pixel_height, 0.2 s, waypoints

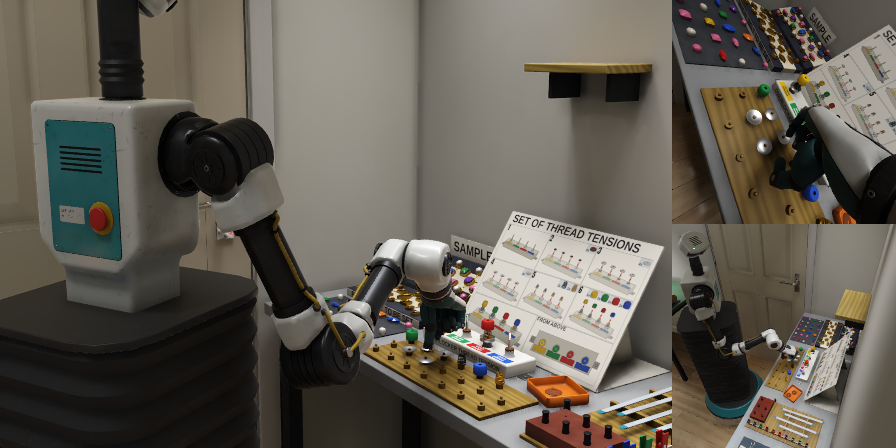R 187 568 1558, 0 100 0, 37 -1 93, 21, tips 17 22 106, 17 72 108, 6 44 74, -10 40 66, -21 39 60. Base. Camera 617, 0 20 98, 100 1 0

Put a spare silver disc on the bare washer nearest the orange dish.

R426360014500493500501t500500500i500500500m501500499r500500500l499500500 B500500500
